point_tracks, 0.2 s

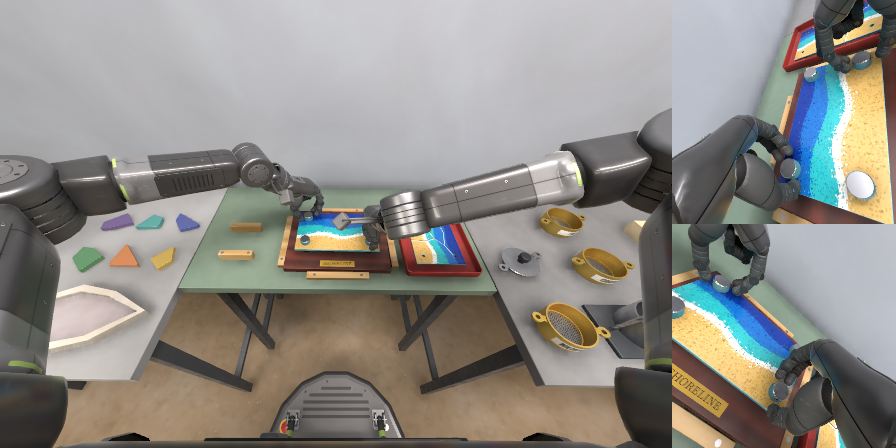R 89 39 577, 1 67 75, -8 -74 66, 32, tips 15 23 125, 24 70 126, 7 70 125, -10 41 63, -22 40 58. L -79 -29 636, -1 66 75, -80 45 -40, 31, tips 15 -24 124, 24 -70 125, 6 -70 125, -10 -41 64, -22 -39 57. Base. Head 0 46. Camera 525, 0 -66 -75
0: (375.6, 204.1, 0.487)
1: (371.6, 246.2, 0.560)
2: (368.0, 230.4, 0.594)
3: (0.015, 0.023, 0.125)
4: (0.024, 0.070, 0.126)
5: (0.007, 0.070, 0.125)
6: (-0.010, 0.041, 0.063)
7: (-0.022, 0.040, 0.058)
10: (302.8, 178.6, 0.546)
11: (299.3, 216.8, 0.626)
12: (314.6, 209.0, 0.646)
13: (0.015, -0.024, 0.124)
14: (0.024, -0.070, 0.125)
15: (0.006, -0.070, 0.125)
16: (-0.010, -0.041, 0.064)
17: (-0.022, -0.039, 0.057)
base: (0.000, 0.000, 0.000)
head: (0.000, 0.806)

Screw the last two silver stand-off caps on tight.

0: (375.9, 203.9, 0.488)
1: (374.5, 245.3, 0.562)
2: (364.9, 230.7, 0.593)
4: (0.023, 0.070, 0.126)
6: (-0.010, 0.041, 0.065)
7: (-0.021, 0.039, 0.060)
10: (303.1, 178.8, 0.545)
11: (301.5, 218.5, 0.621)
12: (313.0, 208.0, 0.649)
16: (-0.010, -0.041, 0.065)
17: (-0.021, -0.039, 0.059)
